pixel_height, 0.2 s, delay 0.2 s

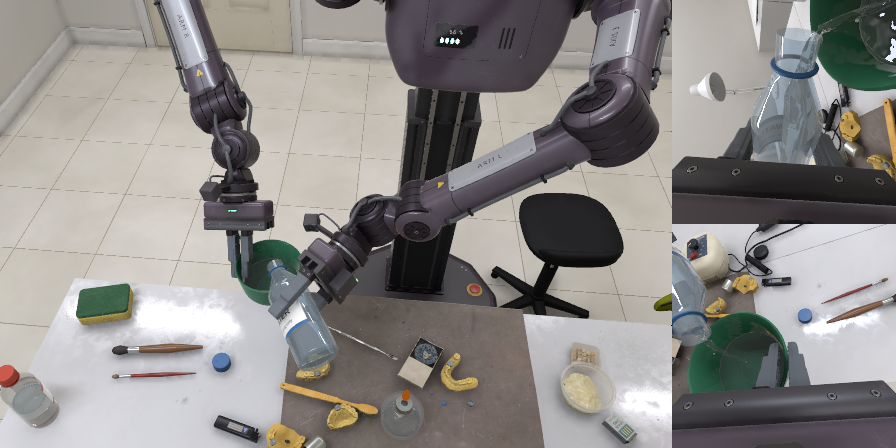R -165 764 572, 2 76 -65, -97 17 17, 9. L -76 717 446, -66 32 -68, 31 94 13, 57. Camera 913, 0 75 66, 100 0 0

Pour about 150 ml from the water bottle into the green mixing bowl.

R240269150500500500498 L286321183525500511496
